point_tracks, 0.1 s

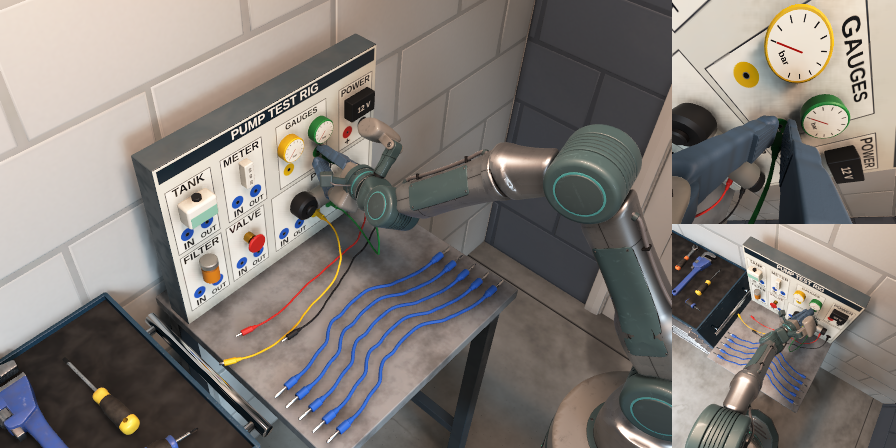R -23 -140 1443, -50 -45 74, 48 -85 -20, 9. Base. Camera 2057, 0 -70 -71
0: (354.1, 177.5, 1.354)
1: (319.8, 159.4, 1.446)
2: (326.7, 146.8, 1.440)
base: (0.000, 0.000, 0.000)

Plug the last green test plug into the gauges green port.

0: (353.0, 176.1, 1.358)
1: (319.6, 156.4, 1.448)
2: (324.4, 147.6, 1.444)
